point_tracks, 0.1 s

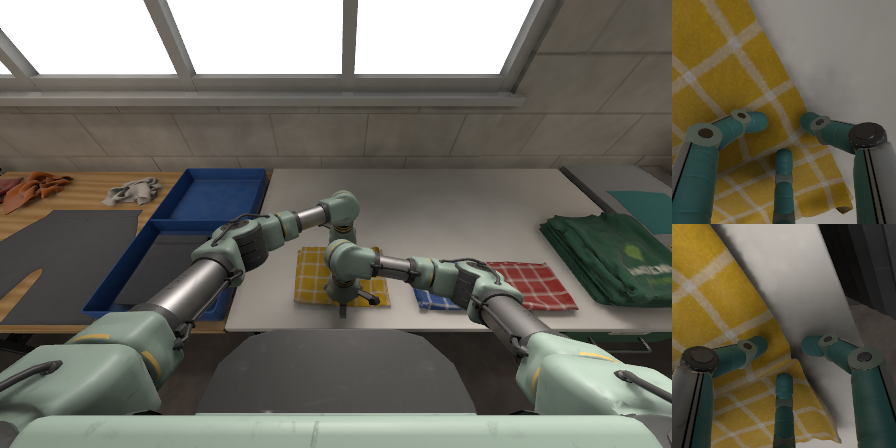R 20 235 679, 0 66 75, -87 37 -33, 38, tips 0 -26 147, 23 14 146, -24 14 146. L 22 102 795, 0 63 78, 2 -78 63, 37, tips 0 26 147, 23 -13 147, -24 -14 146. Base. Head 0 49. Camera 1502, 0 -66 -75
0: (342.6, 282.2, 0.589)
1: (349.5, 296.1, 0.688)
2: (333.1, 305.2, 0.670)
3: (0.000, -0.026, 0.147)
4: (0.023, 0.014, 0.146)
5: (-0.024, 0.014, 0.146)
10: (341.9, 231.4, 0.702)
11: (341.2, 245.1, 0.813)
12: (341.1, 258.8, 0.777)
13: (0.000, 0.026, 0.147)
14: (0.023, -0.013, 0.147)
15: (-0.024, -0.014, 0.146)
base: (0.000, 0.000, 0.000)
head: (0.000, 0.849)

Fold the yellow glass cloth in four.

0: (342.4, 281.7, 0.592)
1: (348.2, 296.2, 0.690)
2: (334.0, 304.1, 0.673)
3: (0.000, -0.021, 0.147)
4: (0.019, 0.012, 0.146)
5: (-0.021, 0.012, 0.146)
10: (341.8, 232.1, 0.702)
11: (341.0, 246.6, 0.810)
12: (341.0, 258.4, 0.779)
13: (0.000, 0.021, 0.147)
14: (0.019, -0.011, 0.147)
15: (-0.020, -0.012, 0.146)
